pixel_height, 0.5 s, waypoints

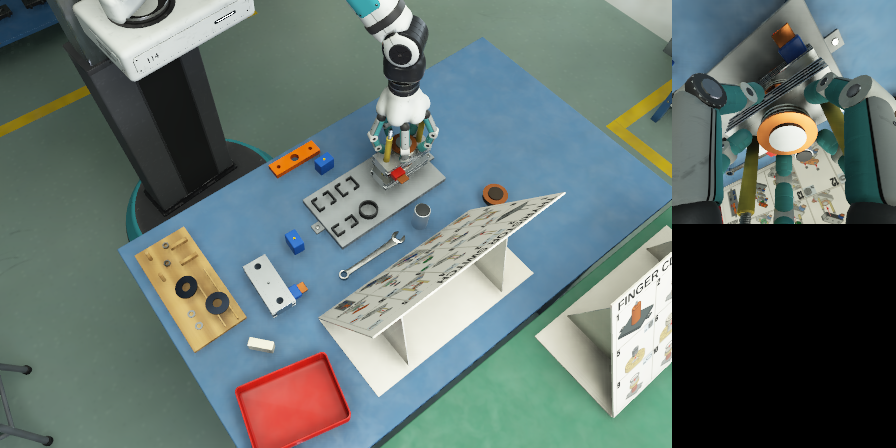R 139 900 705, 7 99 -10, 59 -13 -80, 67, tips 0 -41 147, 40 -13 147, 24 34 147, -25 34 146, -39 -13 147. Base. Camera 1025, 0 87 49, 100 0 0

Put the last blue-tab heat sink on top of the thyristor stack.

R406109225500500500501t500500500i500500500m500500500r500500500l500500500 B500500500
